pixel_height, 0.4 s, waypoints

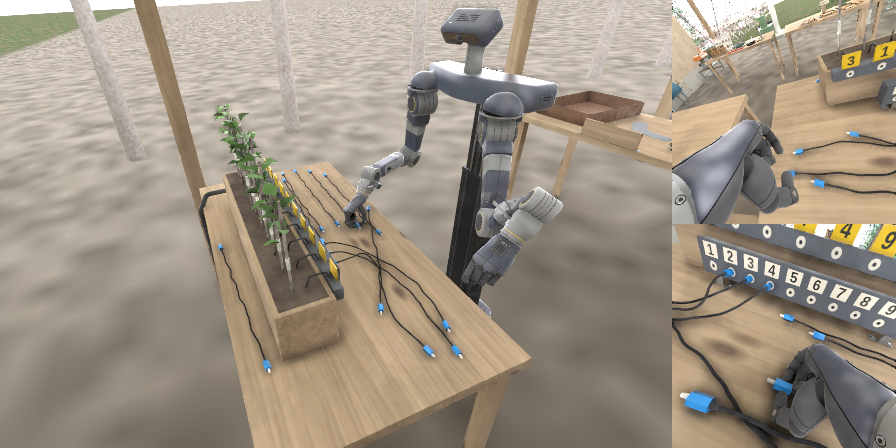R 52 858 1281, 15 92 -36, -92 -1 -40, 6, tips 18 30 106, 18 60 108, 6 43 74, -10 40 66, -21 39 60. L 319 634 699, -20 95 22, 73 0 68, 16, tips 17 -25 107, 17 -68 107, 7 -44 74, -10 -40 66, -21 -39 59. Base. Camera 854, -3 55 84, 100 5 0

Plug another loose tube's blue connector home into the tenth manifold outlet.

R356223012500508499494t501509496i502492495m500500497r500500497l501500497 L470276220500500500501t500500500i500500500m500500500r500500499l500500500 B500500500
